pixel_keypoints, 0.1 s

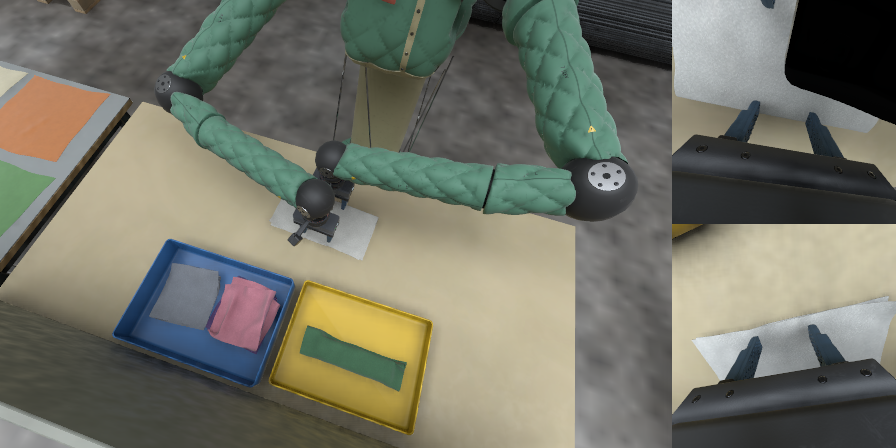R -54 26 873, -4 39 92, -93 -35 12, 66. L -12 -69 915, -3 40 92, -93 -35 12, 65. Base. Camera 847, 4 -39 -92

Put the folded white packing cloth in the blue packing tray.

R479488512494522511467506511 L496435512482459510508473511 B500500500
